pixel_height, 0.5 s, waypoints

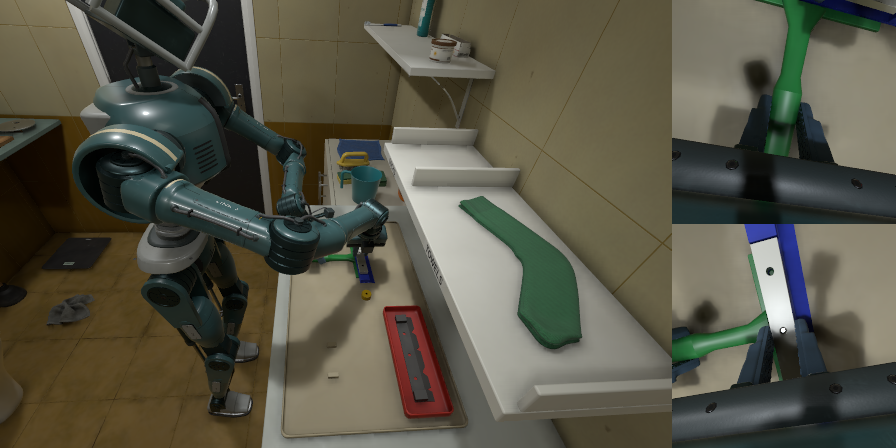R 112 664 682, -4 95 30, 99 1 10, 23. L -9 681 675, 41 91 5, 10 1 -100, 26. Base. Camera 704, 3 63 77, 100 -5 0

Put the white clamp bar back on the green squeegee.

R359254028500500500477 L320255023500500500474
